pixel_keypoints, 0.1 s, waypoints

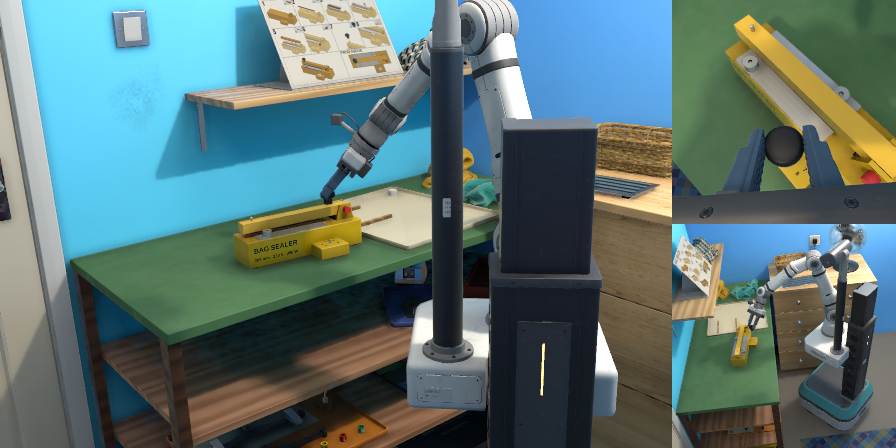R -19 -79 1781, -61 73 31, 12 -30 94, 31. Base. Camera 624, -5 -95 -30

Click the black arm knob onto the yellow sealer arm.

R484390491452450499454448483 B500500500
